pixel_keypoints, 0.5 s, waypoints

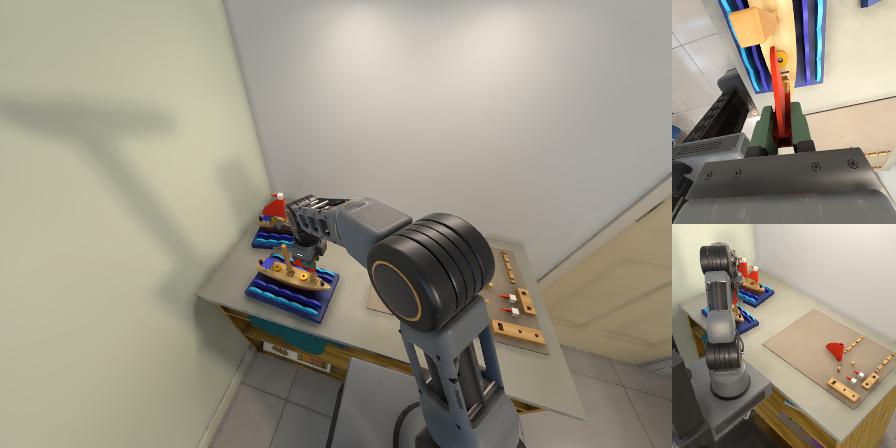R -74 106 657, 0 70 71, 35 -67 66, 19. Base. Camera 1556, 0 -70 -71

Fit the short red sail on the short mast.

R472526549474568553477560533 B500500500
